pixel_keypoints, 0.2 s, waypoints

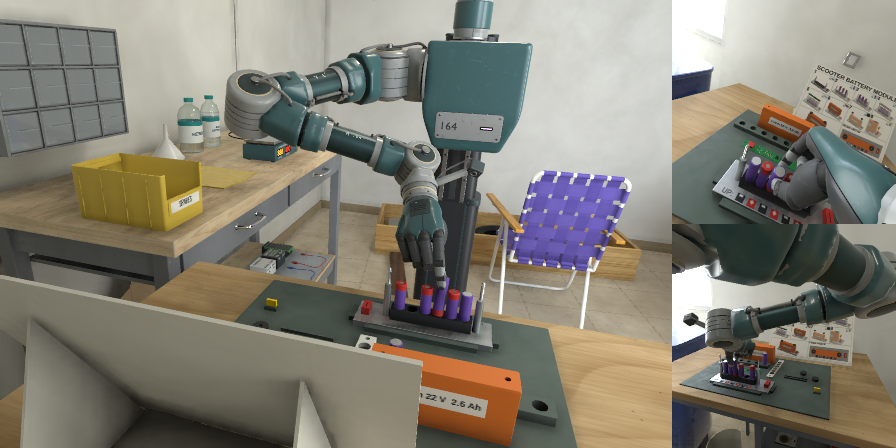R 170 90 732, 19 98 3, -28 8 -96, 6, tips 15 31 124, 16 58 126, 7 45 63, -10 42 56, -22 42 51. Base. Camera 1250, 4 -94 -35

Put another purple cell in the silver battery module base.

R589473497603578499603582506t502518494i503483493m500500500r500500500l501500500 B500500500
